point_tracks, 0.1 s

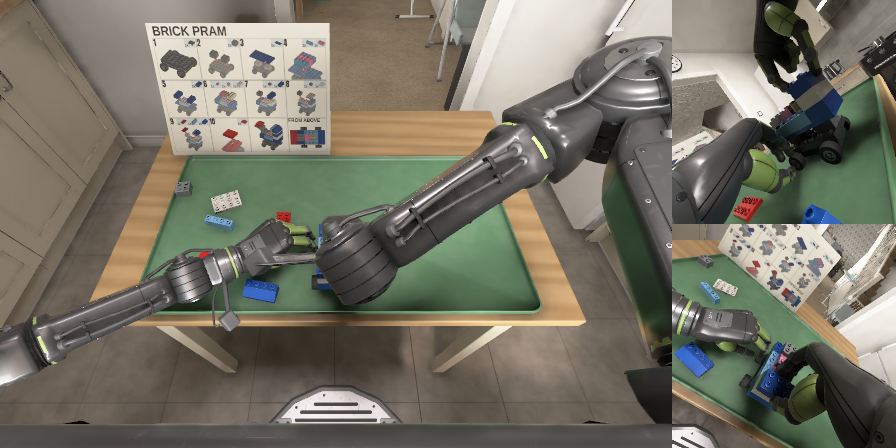R -1 66 530, -1 58 82, -3 -82 58, 25, tips 16 25 124, 24 65 125, 6 65 124, -10 43 56, -22 42 51. L -61 52 646, 60 11 79, -60 71 37, 12, tips 15 -33 125, 24 -60 125, 6 -60 125, -10 -40 66, -21 -39 59. Base. Head 0 55. Camera 594, 0 -57 -82
0: (335.1, 220.6, 0.432)
1: (334.7, 274.6, 0.517)
2: (333.9, 250.7, 0.543)
3: (0.016, 0.025, 0.124)
4: (0.024, 0.065, 0.125)
5: (0.006, 0.065, 0.124)
6: (-0.010, 0.043, 0.056)
7: (-0.022, 0.042, 0.051)
10: (258.8, 245.3, 0.551)
11: (300.9, 253.6, 0.652)
12: (309.9, 242.9, 0.640)
13: (0.015, -0.033, 0.125)
14: (0.024, -0.060, 0.125)
15: (0.006, -0.060, 0.125)
16: (-0.010, -0.040, 0.066)
17: (-0.021, -0.039, 0.059)
base: (0.000, 0.000, 0.000)
head: (0.000, 0.961)

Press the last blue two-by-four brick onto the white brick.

0: (334.9, 220.8, 0.433)
1: (334.6, 270.6, 0.522)
2: (333.9, 254.8, 0.540)
3: (0.020, 0.066, 0.107)
4: (0.021, 0.044, 0.118)
5: (0.005, 0.049, 0.118)
6: (-0.011, 0.043, 0.056)
7: (-0.021, 0.041, 0.051)
10: (259.5, 246.3, 0.556)
11: (301.1, 254.2, 0.656)
12: (309.2, 244.6, 0.646)
14: (0.023, -0.052, 0.123)
15: (0.006, -0.060, 0.126)
head: (0.002, 0.960)
